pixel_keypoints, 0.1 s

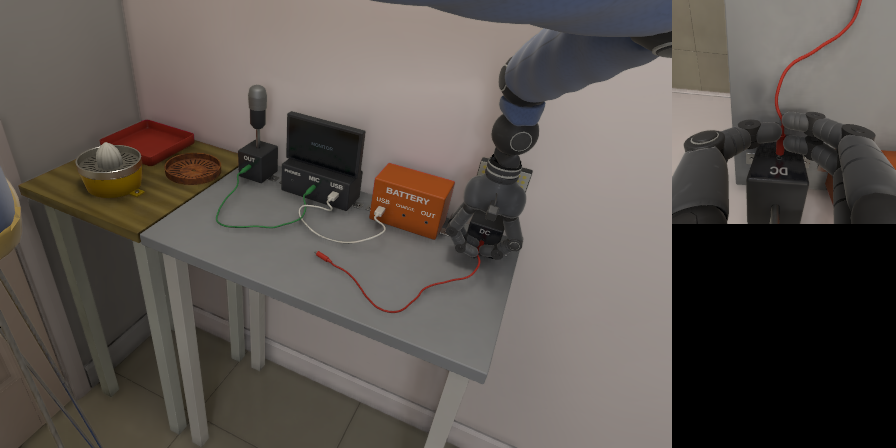R 287 57 978, -8 81 58, -91 -29 28, 1, tips 0 -14 159, 15 7 160, -15 10 160. Base. Camera 1415, 8 -82 -57

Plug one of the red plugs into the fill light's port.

R655464505643539506636536504t500503499i500498500m500498499 B500500500
